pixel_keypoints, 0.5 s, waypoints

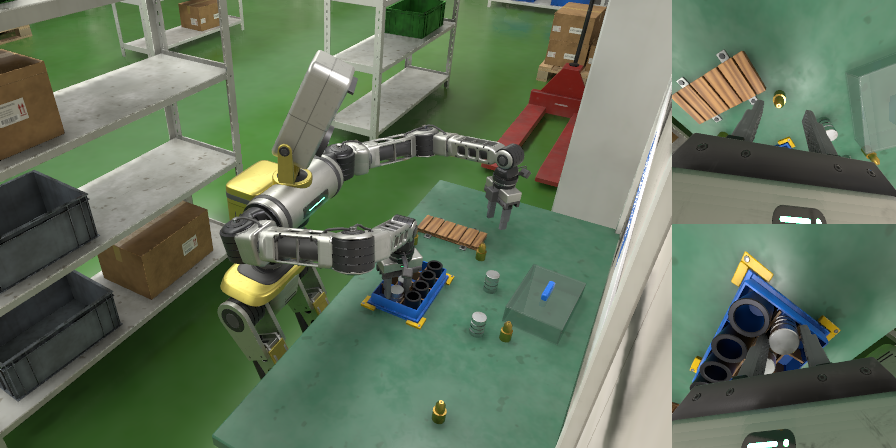R 165 183 1508, -1 82 57, -94 18 -28, 44. L 475 -13 1642, 0 82 57, 33 54 -78, 55. Base. Camera 1059, 1 -82 -57

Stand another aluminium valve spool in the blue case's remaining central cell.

R563531482570581482549588482 L665452481665515481651494482 B500500500
